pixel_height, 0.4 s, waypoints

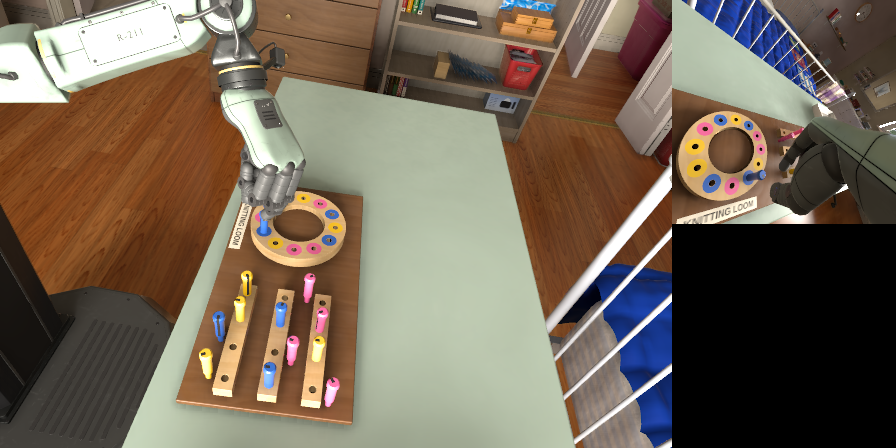R -55 476 512, -21 97 -14, 72 5 -70, 10, tips 19 36 148, 21 77 150, 8 53 90, -14 48 80. Camera 582, 9 70 71, 99 -13 0

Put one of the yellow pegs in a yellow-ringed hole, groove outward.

R249247096457472520501t500500500i500501500m500500500r500500500
